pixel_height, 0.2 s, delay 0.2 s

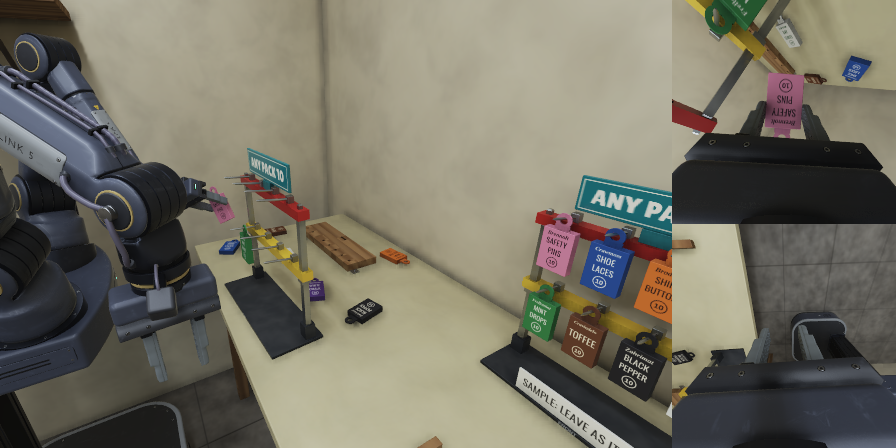R -208 336 354, 0 100 0, -84 0 -54, 40. L -349 320 944, 55 50 67, -82 45 35, 50. Base. Camera 559, -1 38 92, 100 2 0

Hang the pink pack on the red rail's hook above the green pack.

R181360224500500500500 L212198266517526515495 B500500500
